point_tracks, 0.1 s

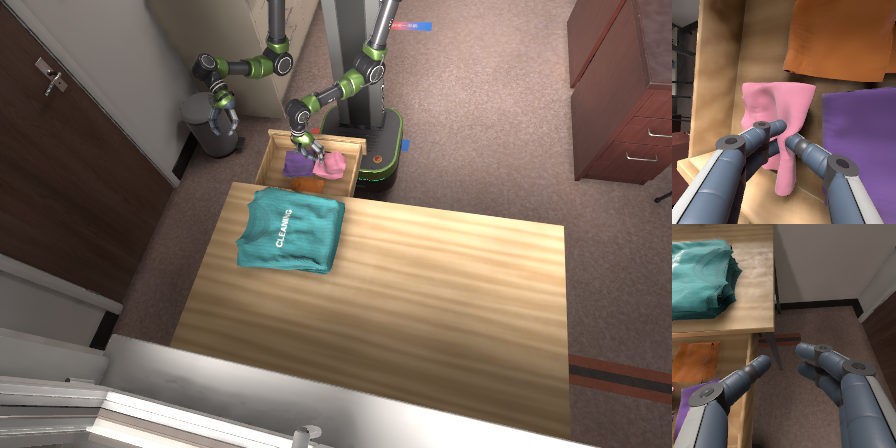R -427 -353 1466, -7 93 35, -98 -13 17, 27, tips 0 -23 146, 12 21 146, -12 22 147. L -70 -272 1602, 57 61 55, -77 18 61, 0, tips 0 7 146, 12 -6 148, -12 -6 147. Base. Camera 2022, -11 -44 -89
0: (222.2, 97.7, 1.424)
1: (229.0, 131.2, 1.462)
2: (217.6, 130.0, 1.470)
3: (0.000, -0.023, 0.146)
4: (0.012, 0.021, 0.146)
5: (-0.012, 0.022, 0.147)
10: (300.5, 137.0, 1.536)
11: (316.5, 158.7, 1.608)
12: (320.1, 157.4, 1.596)
13: (0.000, 0.007, 0.146)
14: (0.012, -0.006, 0.148)
15: (-0.012, -0.006, 0.147)
base: (0.000, 0.000, 0.000)

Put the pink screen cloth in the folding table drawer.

0: (222.2, 97.7, 1.424)
1: (229.1, 131.2, 1.462)
2: (217.5, 130.0, 1.470)
10: (298.0, 137.8, 1.546)
11: (315.0, 159.2, 1.615)
12: (318.4, 157.7, 1.602)
13: (0.000, -0.010, 0.137)
14: (0.012, 0.009, 0.140)
15: (-0.012, 0.008, 0.141)
